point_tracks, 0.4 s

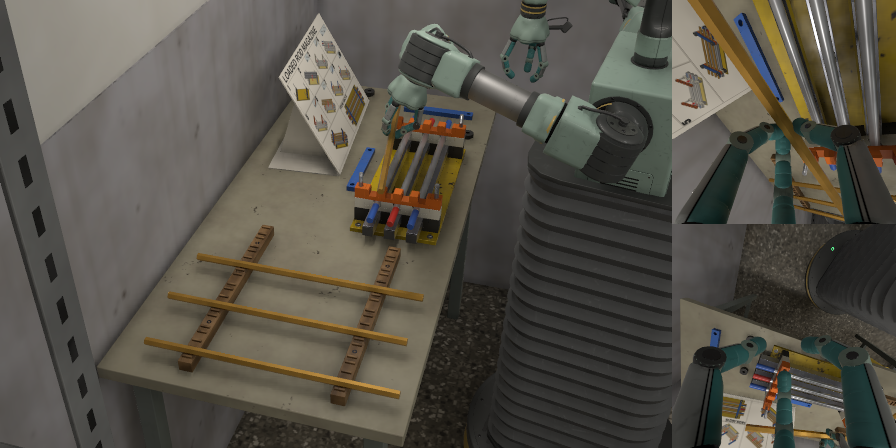R 469 -378 2033, 1 81 59, -43 53 -73, 46, tips 0 -31 147, 27 15 147, -27 16 147. L 129 -224 1945, -35 71 61, 92 38 9, 6, tips 0 19 146, 5 -4 146, -5 -4 146. Base. Camera 1119, 0 -81 -58
0: (529.8, 25.2, 1.963)
1: (526.8, 66.0, 2.057)
2: (519.8, 76.5, 2.009)
3: (0.000, -0.031, 0.147)
4: (0.027, 0.015, 0.147)
5: (-0.027, 0.016, 0.147)
10: (409.5, 87.9, 1.873)
11: (393.9, 131.0, 1.947)
12: (384.1, 126.8, 1.944)
13: (0.000, 0.019, 0.146)
14: (0.005, -0.004, 0.146)
15: (-0.005, -0.004, 0.146)
base: (0.000, 0.000, 0.000)

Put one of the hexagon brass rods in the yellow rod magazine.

0: (530.0, 25.3, 1.963)
1: (526.9, 66.0, 2.057)
2: (519.9, 76.5, 2.009)
3: (0.000, -0.032, 0.146)
5: (-0.026, 0.015, 0.147)
10: (411.0, 99.8, 1.912)
11: (399.2, 143.1, 1.989)
12: (380.7, 133.5, 1.988)
13: (0.000, -0.009, 0.128)
14: (-0.028, 0.016, 0.114)
15: (0.025, 0.015, 0.116)
